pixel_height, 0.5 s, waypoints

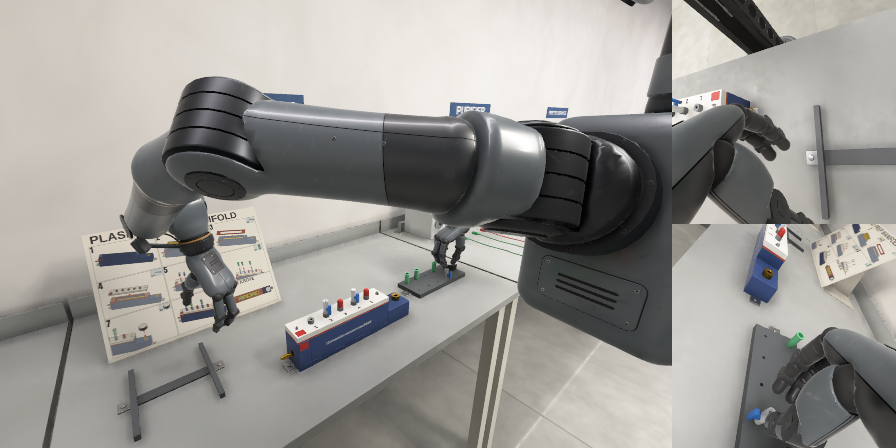R 355 418 895, -1 100 0, -97 -1 -25, 18, tips 17 29 123, 25 64 125, 6 64 124, -13 40 66. L -283 358 545, -38 90 22, -84 -44 31, 72, tips 17 -2 124, 28 -91 125, 6 -91 125, -13 -41 67. Base. Camera 491, -1 30 95, 100 2 0

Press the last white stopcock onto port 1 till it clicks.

R448263062500500499497t500502500i500497500m500498500r500500499 L203311133500500500501t500500500i500500500m500500500r500500500 B500500500
